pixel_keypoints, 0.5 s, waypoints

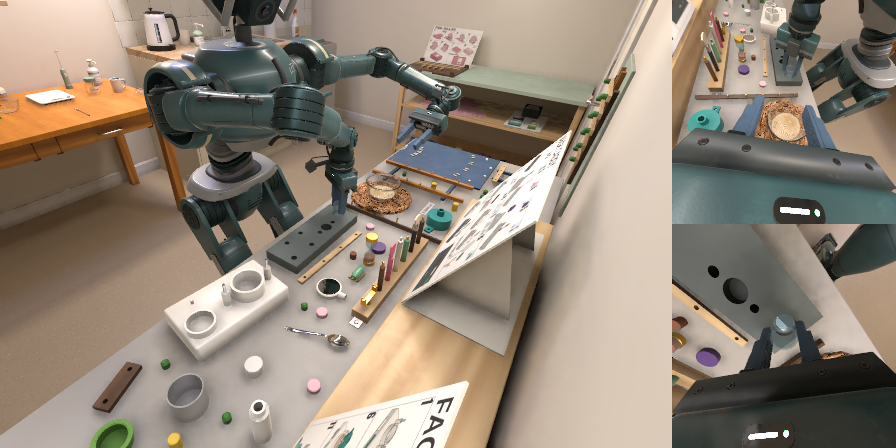R 8 -53 1012, -5 80 59, -42 -56 72, 33. L 221 -250 1056, -68 71 -21, -65 -44 62, 54. Base. Camera 605, 4 -81 -59

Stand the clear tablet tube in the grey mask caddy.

R504422508503479519500474496 B500500500
